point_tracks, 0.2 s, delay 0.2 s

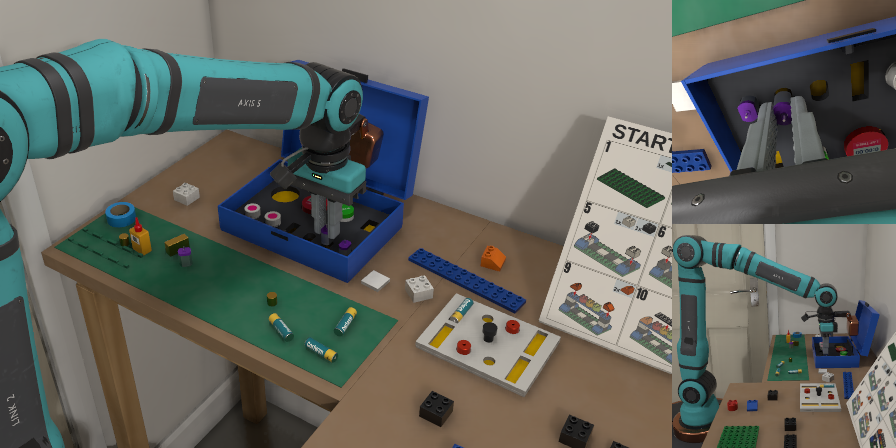R -14 4 1253, 0 80 59, -84 -32 44, 14. Camera 1582, 0 -80 -59
0: (325.3, 160.2, 1.182)
1: (335.3, 229.5, 1.246)
2: (317.0, 222.3, 1.261)

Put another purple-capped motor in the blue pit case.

0: (325.7, 165.9, 1.188)
1: (333.9, 233.9, 1.253)
2: (319.2, 228.1, 1.265)
